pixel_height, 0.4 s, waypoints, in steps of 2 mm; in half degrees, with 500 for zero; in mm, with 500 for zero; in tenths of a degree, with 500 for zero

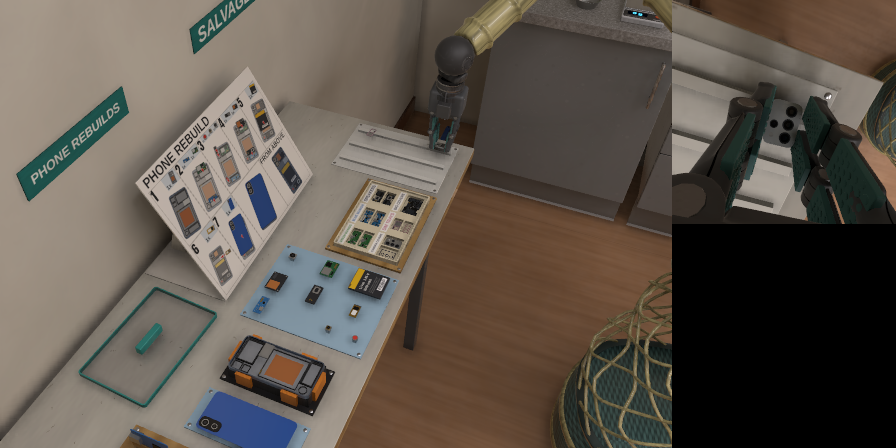R 260 1011 1317, -1 100 0, 93 1 -36, 26. Base. Camera 1904, 0 70 71, 100 0 0

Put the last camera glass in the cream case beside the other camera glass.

R426158459501452500496 B500500500
